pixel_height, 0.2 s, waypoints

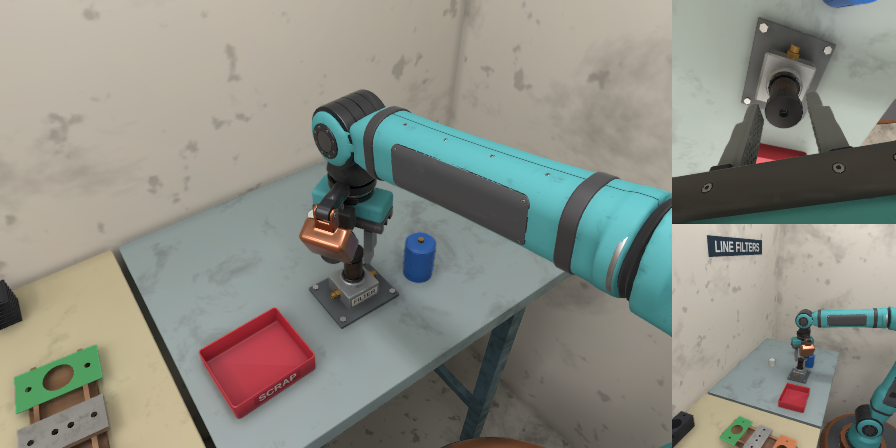R 8 565 559, 0 100 0, 90 0 -43, 43. Camera 674, -2 67 74, 100 3 0

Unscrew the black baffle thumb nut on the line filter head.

R352249109500576500500
